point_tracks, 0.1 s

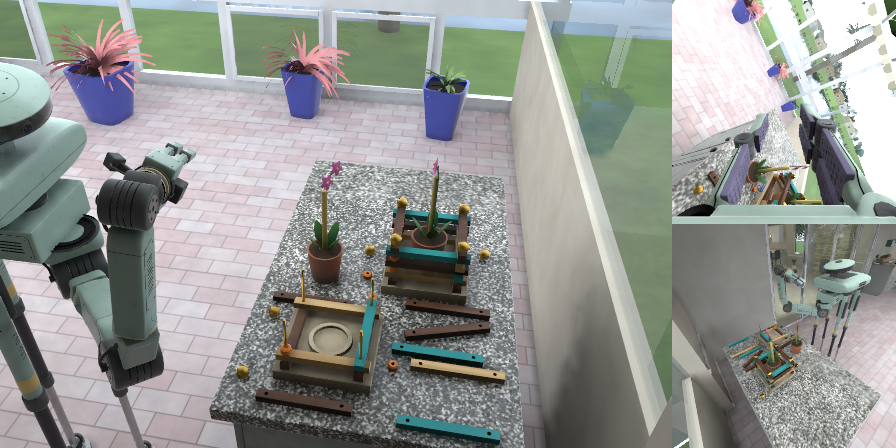R -291 -110 1077, 3 -34 94, 47 -83 -31, 37. Base. Camera 967, 0 -81 -59
0: (155.1, 180.2, 0.964)
1: (169.6, 175.8, 1.086)
2: (181.7, 148.9, 1.069)
base: (0.000, 0.000, 0.000)

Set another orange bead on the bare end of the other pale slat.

0: (151.0, 180.7, 1.004)
1: (171.9, 189.2, 1.127)
2: (189.4, 166.3, 1.116)
